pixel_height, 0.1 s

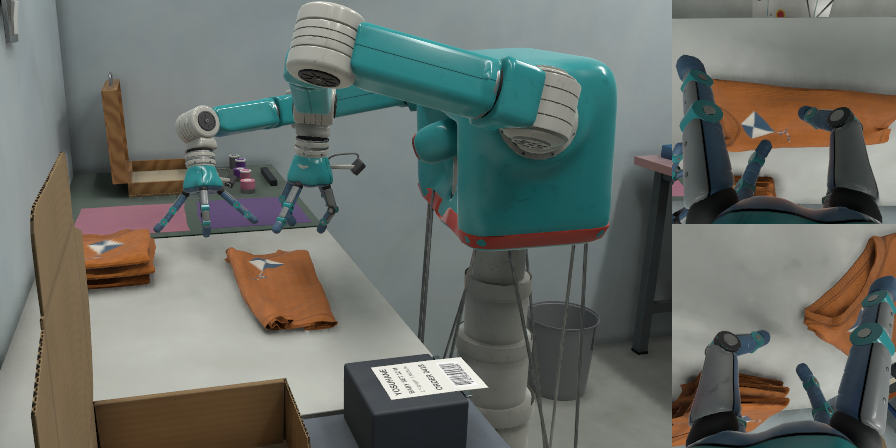R -257 429 1405, 11 92 -39, 19 -40 -90, 45, tips 0 -29 123, 96 0 109, 0 29 123, -94 0 110. L -52 377 1276, -8 100 0, 86 7 -51, 46, tips 0 29 123, 93 0 111, 0 -30 123, -95 0 110. Base. Camera 484, 0 28 96, 100 0 0

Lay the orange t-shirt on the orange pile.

R208226063507498501499t500499500i500500500m500500500r497500497 L306221104500506501501t500500500i503500497m500500500r498500498 B500500500
